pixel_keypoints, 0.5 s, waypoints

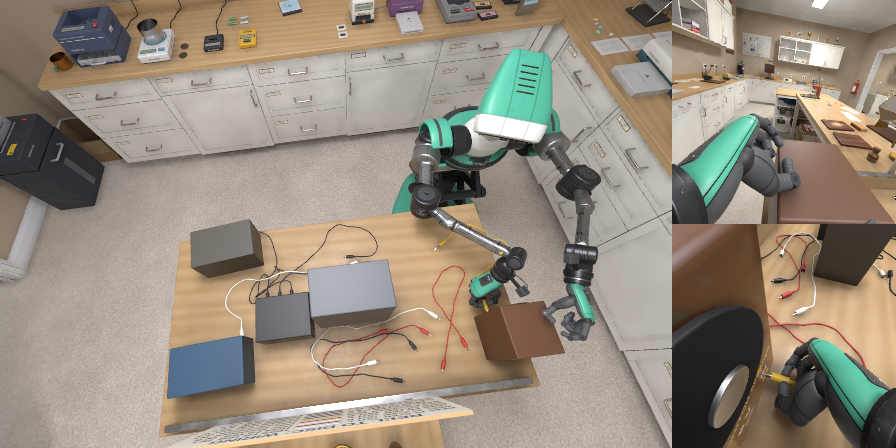R 510 281 1031, 34 75 57, -94 22 28, 1, tips 16 35 107, 18 56 109, 6 45 62, -10 43 56, -22 42 51. L 594 288 818, -58 74 35, -40 -63 67, 11, tips 22 -30 104, 17 -68 108, 6 -43 74, -10 -40 66, -21 -39 59. Base. Camera 1110, -5 -42 -90

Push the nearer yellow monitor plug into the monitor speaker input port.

R646595495650629496646629493t505525484i506476479m500500500r500500500l500501500 L749616512705648515718668507t493511501i500500500m500500500l500500500 B500500500
